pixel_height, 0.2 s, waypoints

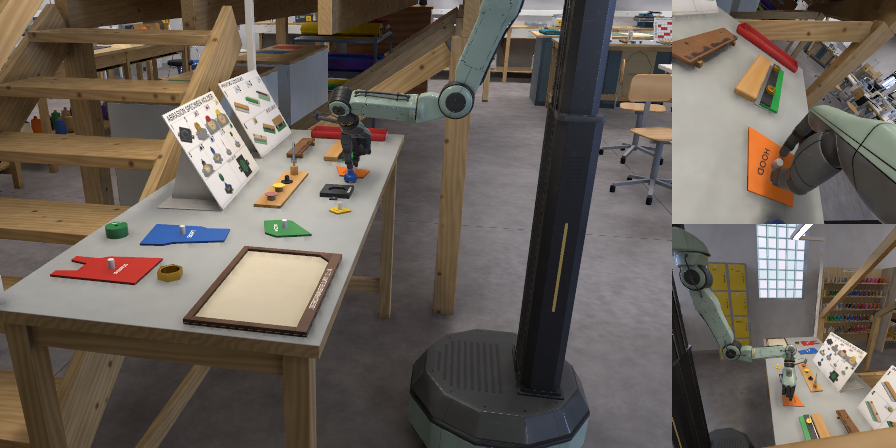R 59 549 1965, 2 100 1, 44 -2 90, 11, tips 20 35 149, 21 79 151, 8 52 90, -13 49 80. Base. Camera 585, 0 36 93, 100 0 0

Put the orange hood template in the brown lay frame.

R352166025499500501489t500509499i502489499m500501500r500500500
